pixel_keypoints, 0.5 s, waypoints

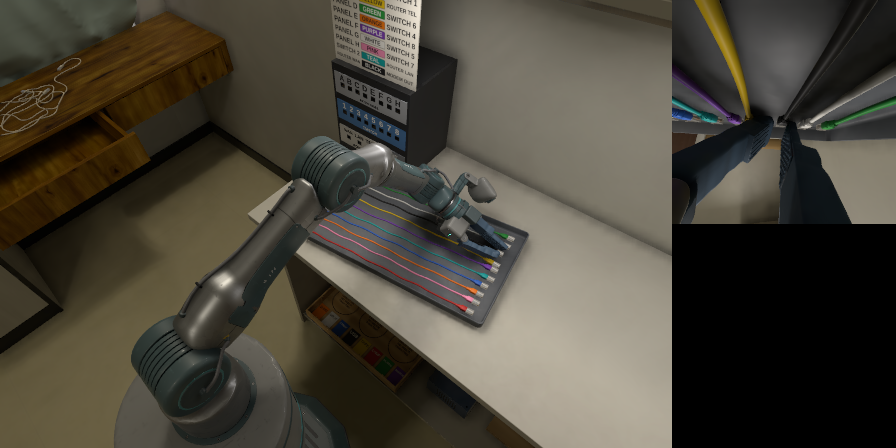R 406 59 1072, 77 63 8, 58 -76 30, 15. Base. Camera 1681, -9 -63 -77

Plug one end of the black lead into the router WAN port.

R625488501659541502663528500 B500500500
